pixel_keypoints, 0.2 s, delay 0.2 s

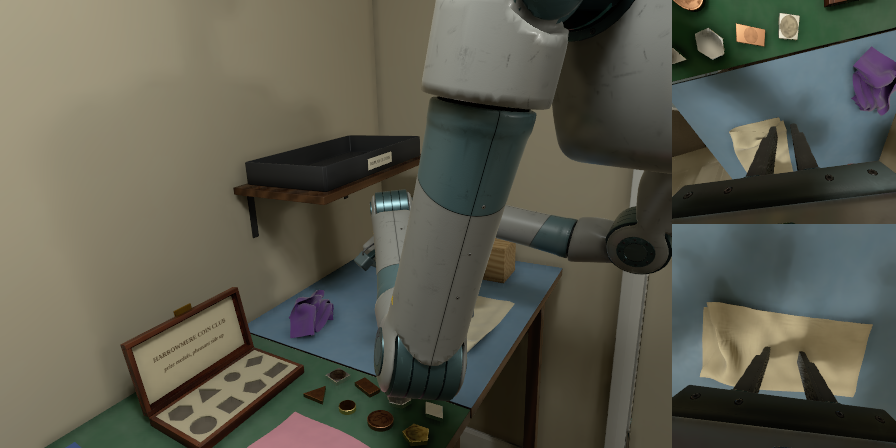R 300 220 1152, 7 95 29, 63 -27 73, 51. L 137 179 1036, 14 79 60, -77 -29 56, 25. Base. Camera 589, -8 -95 -30

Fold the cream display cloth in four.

R625569501619647503631630499 L560562500 B500500500
